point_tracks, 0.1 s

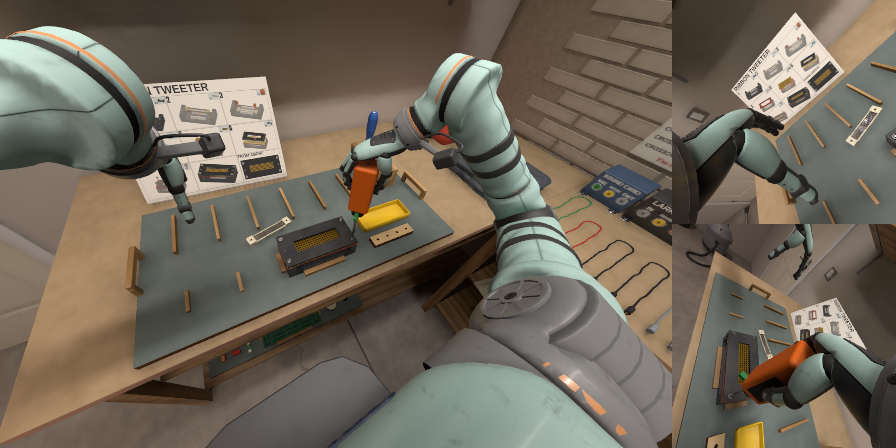R 52 -72 429, -8 64 76, -97 -24 10, 36, tips 13 14 104, 17 63 105, 3 63 105. L -239 -44 350, -7 64 77, 51 68 -52, 81, tips 13 10 103, 18 -89 104, 3 -90 105. Base. Camera 515, 7 -64 -77
0: (376.1, 124.1, 0.338)
1: (376.5, 188.6, 0.426)
2: (348.0, 182.1, 0.432)
3: (0.013, 0.014, 0.104)
4: (0.017, 0.063, 0.105)
5: (0.003, 0.063, 0.105)
10: (135.5, 118.3, 0.258)
11: (188.0, 216.2, 0.324)
12: (177.8, 176.3, 0.377)
13: (0.013, 0.010, 0.103)
14: (0.018, -0.089, 0.104)
15: (0.003, -0.090, 0.105)
base: (0.000, 0.000, 0.000)

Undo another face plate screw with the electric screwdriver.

0: (375.1, 129.1, 0.343)
1: (372.1, 190.9, 0.432)
2: (351.4, 186.3, 0.436)
3: (0.014, 0.043, 0.095)
4: (0.017, 0.044, 0.100)
5: (0.003, 0.053, 0.102)
10: (135.3, 118.4, 0.258)
11: (187.8, 216.3, 0.324)
12: (177.7, 176.5, 0.376)
